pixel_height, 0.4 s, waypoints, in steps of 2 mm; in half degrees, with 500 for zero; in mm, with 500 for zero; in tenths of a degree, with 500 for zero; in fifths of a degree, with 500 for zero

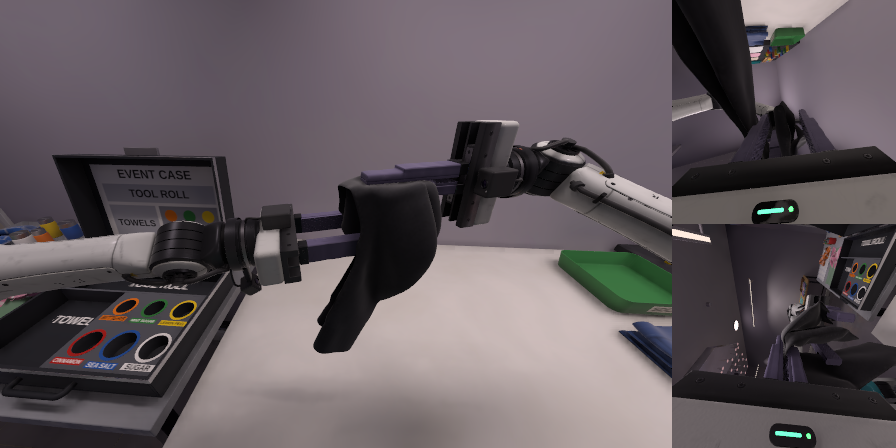R 44 92 256, -97 0 -22, 2 100 -6, 4. L 60 170 285, 98 0 22, -22 2 97, 56. Base. Head 12 30. Camera 1392, 0 50 87, 100 0 0

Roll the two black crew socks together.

R372191645500500500496 L376226611500500500500 B500500500
